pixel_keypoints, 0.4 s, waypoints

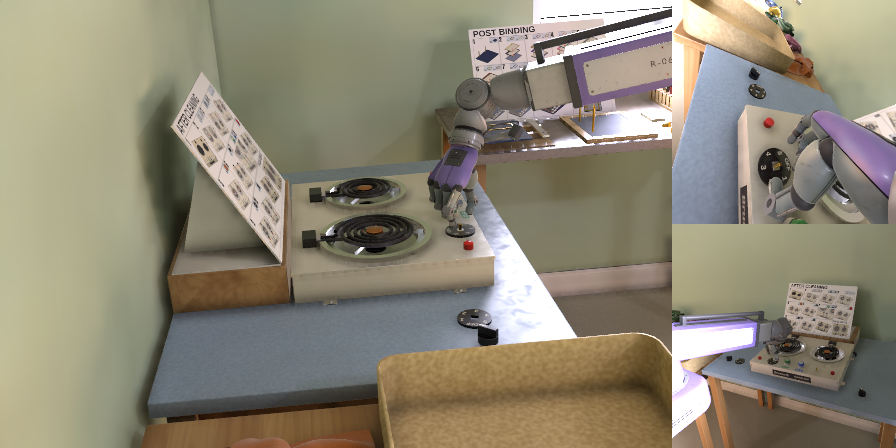R 234 -7 1447, 10 92 38, -57 37 -73, 31, tips 15 13 109, 15 82 110, 6 36 87, -8 31 78, -18 32 70. Base. Camera 662, -8 -92 -39

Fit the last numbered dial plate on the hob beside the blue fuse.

R628454400639544404619561404t500499501i500500500m500500501r500499499l500500501
